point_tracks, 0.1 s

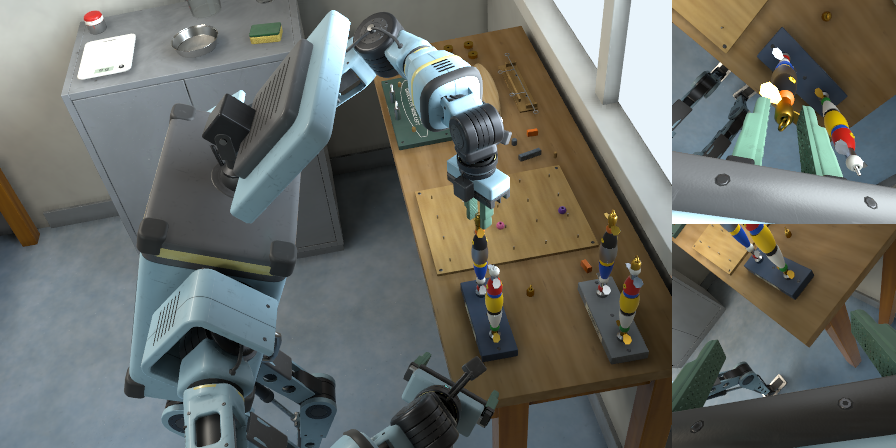R 195 247 1224, 37 -13 92, 85 45 -27, 110. L 265 -13 1423, 15 70 70, 59 50 -63, 25. Base. Camera 2126, -15 -70 -70
0: (439.2, 404.6, 1.113)
1: (421.5, 357.7, 1.242)
2: (494.3, 399.2, 1.206)
10: (476.5, 167.6, 1.338)
11: (486.7, 222.1, 1.408)
12: (469.4, 209.9, 1.437)
base: (0.000, 0.000, 0.000)

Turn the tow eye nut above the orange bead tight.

0: (439.1, 404.3, 1.113)
1: (421.4, 357.5, 1.242)
2: (494.2, 399.0, 1.206)
10: (476.4, 168.1, 1.338)
11: (489.7, 219.0, 1.413)
12: (466.3, 213.4, 1.432)
